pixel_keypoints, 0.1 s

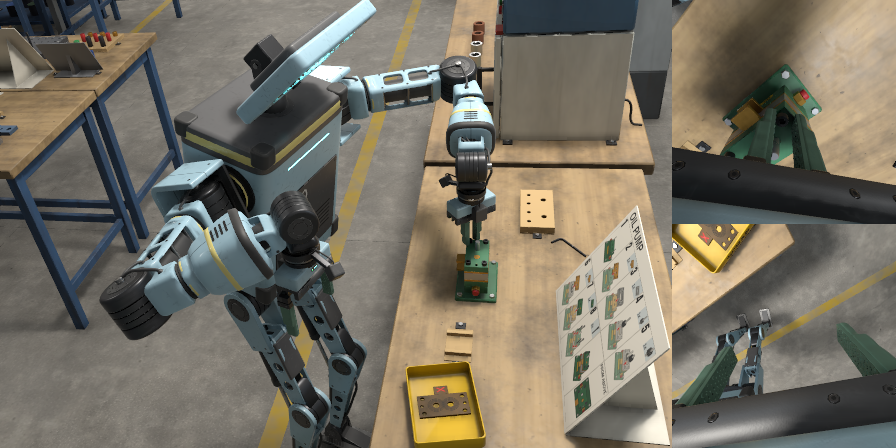R -46 155 1285, 11 80 59, -52 55 -65, 110. L 337 34 1733, 11 80 59, 90 -34 29, 19. Base. Camera 1196, -11 -80 -59

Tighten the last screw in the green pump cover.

R465549500 L633460500637512505628527495 B500500500
